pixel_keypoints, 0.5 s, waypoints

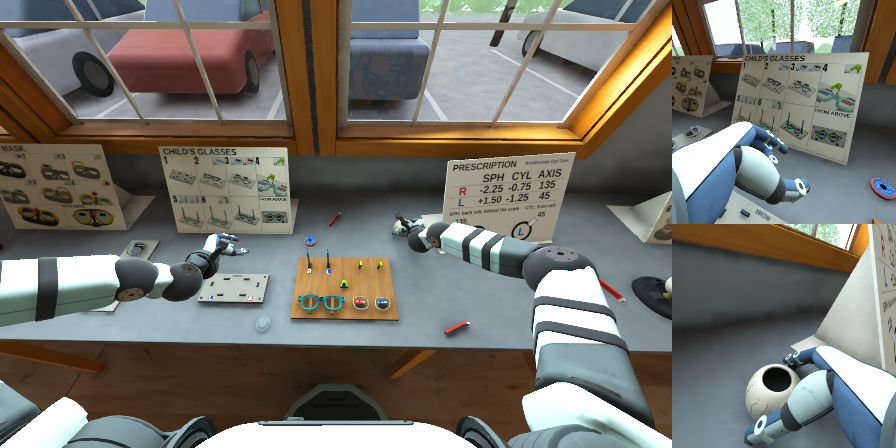R 254 12 828, -34 9 93, 85 -39 35, 81, tips 13 -10 103, 20 89 104, 5 90 105, -8 34 56. L -262 57 610, 51 6 86, 71 53 -46, 26, tips 13 -13 104, 12 -66 105, 5 -37 62, -8 -34 55. Base. Head 0 49. Camera 648, 0 -66 -75

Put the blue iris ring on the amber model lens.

R591499500560510506574498494t500521502i500490501m500490500r500500498 L357531500409538497398521503t500500500m500500500r500500500 B500500500
